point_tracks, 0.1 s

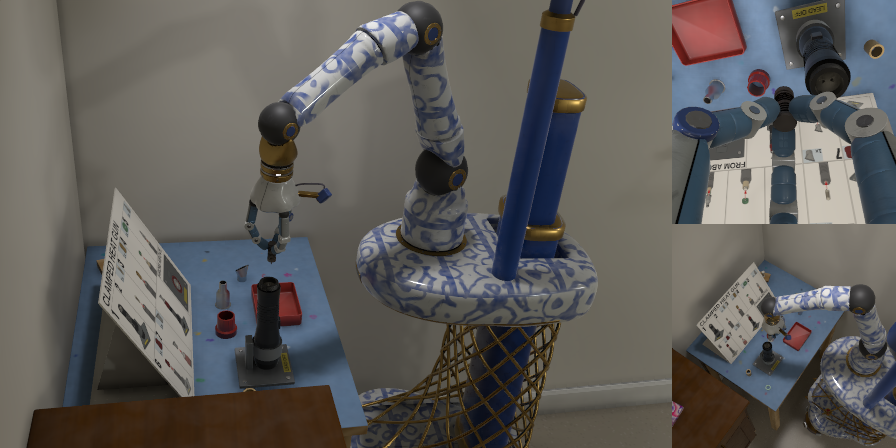R -121 37 1449, -9 84 53, -50 42 -76, 10, tips 0 -12 145, 12 6 146, -12 7 146. Base. Camera 1026, 7 -87 -49
0: (274.7, 188.1, 1.385)
1: (276.0, 239.1, 1.460)
2: (267.1, 246.0, 1.438)
3: (0.000, -0.012, 0.145)
4: (0.012, 0.006, 0.146)
5: (-0.012, 0.007, 0.146)
base: (0.000, 0.000, 0.000)

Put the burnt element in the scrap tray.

0: (277.3, 192.3, 1.432)
1: (280.9, 239.2, 1.513)
2: (266.5, 245.7, 1.491)
3: (0.000, 0.010, 0.131)
4: (-0.018, -0.010, 0.122)
5: (0.017, -0.010, 0.123)
